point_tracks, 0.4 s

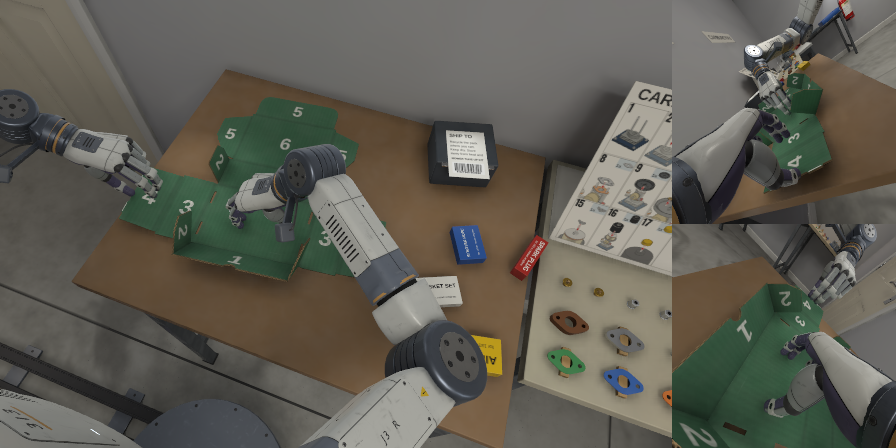R -139 1 797, -1 48 88, -97 -22 10, 75, tips 15 1 124, 24 91 125, 7 92 125, -10 40 65, -22 39 59. L -370 -65 792, 37 53 76, -91 3 42, 49, tips 15 -12 125, 24 -76 125, 6 -76 125, -10 -40 66, -21 -39 60. Camera 1513, 1 -49 -87
0: (252.0, 189.5, 0.691)
1: (286.1, 229.1, 0.792)
2: (238.5, 218.4, 0.802)
3: (0.015, 0.001, 0.124)
4: (0.024, 0.091, 0.125)
5: (0.007, 0.092, 0.125)
6: (-0.010, 0.040, 0.065)
7: (-0.022, 0.039, 0.059)
10: (88.3, 146.7, 0.700)
11: (127.8, 189.8, 0.806)
12: (153.5, 187.6, 0.777)
13: (0.015, -0.012, 0.125)
14: (0.024, -0.076, 0.125)
15: (0.006, -0.076, 0.125)
16: (-0.010, -0.040, 0.066)
17: (-0.021, -0.039, 0.060)

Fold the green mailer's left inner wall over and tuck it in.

0: (256.5, 195.4, 0.706)
1: (288.2, 234.2, 0.807)
2: (242.3, 223.7, 0.816)
3: (0.015, 0.003, 0.125)
5: (0.007, 0.092, 0.126)
7: (-0.021, 0.039, 0.059)
10: (91.7, 137.2, 0.675)
11: (137.4, 183.1, 0.776)
12: (157.7, 180.1, 0.751)
13: (0.015, -0.025, 0.123)
14: (0.025, -0.076, 0.125)
17: (-0.021, -0.039, 0.059)
